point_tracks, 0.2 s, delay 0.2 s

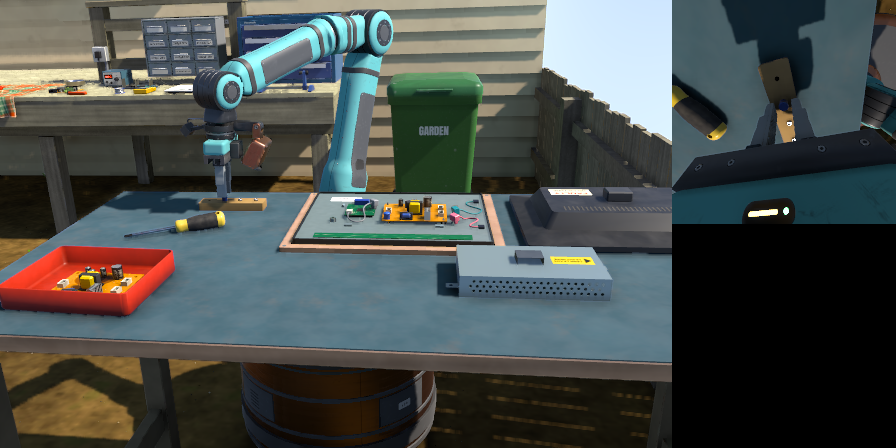R -254 -78 1448, 0 94 34, 14 -34 93, 22. Base. Camera 1296, -4 -94 -33
0: (219.8, 136.6, 1.407)
1: (220.3, 191.5, 1.429)
2: (225.8, 186.1, 1.468)
base: (0.000, 0.000, 0.000)

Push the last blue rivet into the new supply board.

0: (220.3, 141.5, 1.411)
1: (220.7, 196.1, 1.432)
2: (226.3, 190.7, 1.472)
